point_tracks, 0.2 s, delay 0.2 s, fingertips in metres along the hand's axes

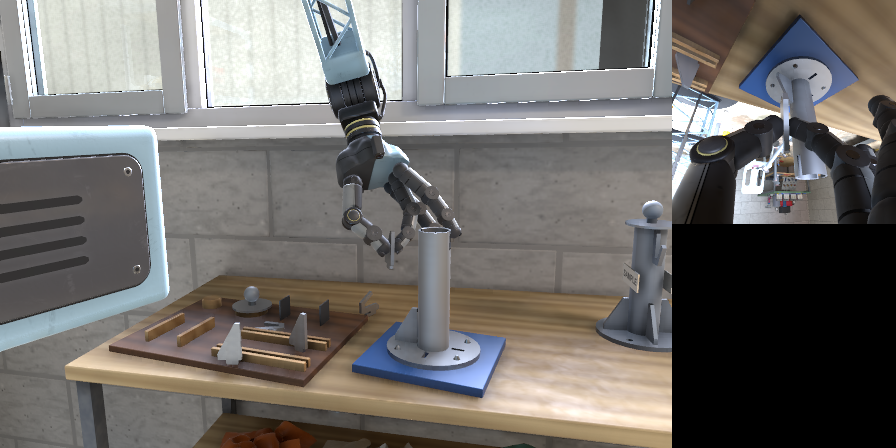R 82 26 823, 19 93 -33, 97 -13 20, 0, tips 0 -11 175, 30 95 176, 0 11 177, -30 95 176. Camera 340, -2 -98 -18
0: (371.3, 171.2, 0.862)
1: (381.5, 240.8, 0.821)
2: (393.7, 239.1, 0.825)
3 thumb: (0.000, -0.011, 0.175)
4 index: (0.030, 0.095, 0.176)
5 middle: (0.000, 0.011, 0.177)
6 ring: (-0.030, 0.095, 0.176)

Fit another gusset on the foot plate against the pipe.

0: (431.6, 201.8, 0.862)
1: (425.1, 272.9, 0.822)
2: (438.1, 272.8, 0.816)
3 thumb: (0.000, 0.007, 0.166)
4 index: (0.030, 0.095, 0.177)
5 middle: (0.000, -0.018, 0.162)
6 ring: (-0.030, 0.094, 0.176)
